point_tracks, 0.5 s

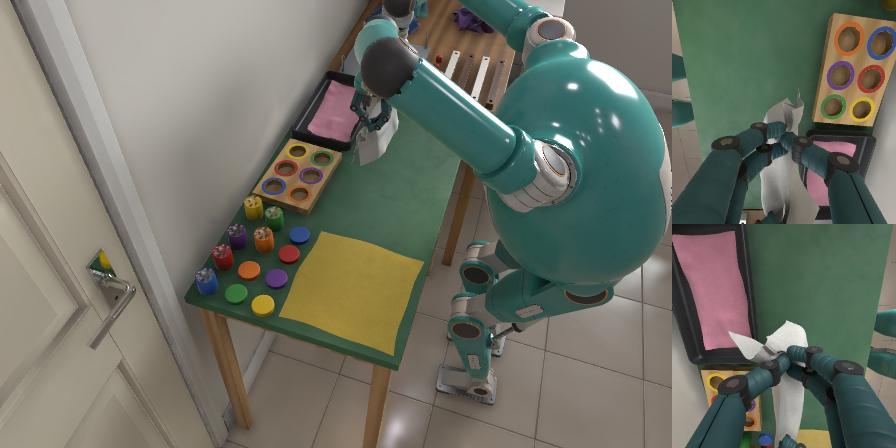R 129 -341 1392, -4 64 76, 95 27 -18, 0, tips 0 -2 145, 12 11 145, -12 9 147. L 81 -239 1306, -4 64 77, -94 -28 18, 0, tips 0 5 143, 12 -6 145, -12 -1 144. Base. Camera 1009, 1 -65 -76
0: (392.0, 45.4, 1.300)
1: (382.6, 86.8, 1.394)
2: (390.2, 88.7, 1.390)
3: (0.000, -0.002, 0.145)
4: (0.012, 0.011, 0.145)
5: (-0.012, 0.009, 0.147)
10: (374.0, 79.2, 1.214)
11: (365.0, 120.8, 1.308)
12: (373.1, 122.9, 1.305)
13: (0.000, 0.005, 0.143)
14: (0.012, -0.006, 0.145)
15: (-0.012, -0.001, 0.144)
base: (0.000, 0.000, 0.000)

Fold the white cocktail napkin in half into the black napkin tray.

0: (390.4, 30.2, 1.341)
1: (380.6, 71.2, 1.435)
2: (388.1, 73.1, 1.432)
3: (0.000, 0.030, 0.122)
4: (0.012, -0.010, 0.135)
5: (-0.012, -0.019, 0.131)
10: (373.0, 62.0, 1.256)
11: (363.8, 103.3, 1.350)
12: (371.8, 105.4, 1.346)
13: (0.000, -0.021, 0.126)
14: (0.012, 0.016, 0.133)
15: (-0.012, 0.018, 0.132)
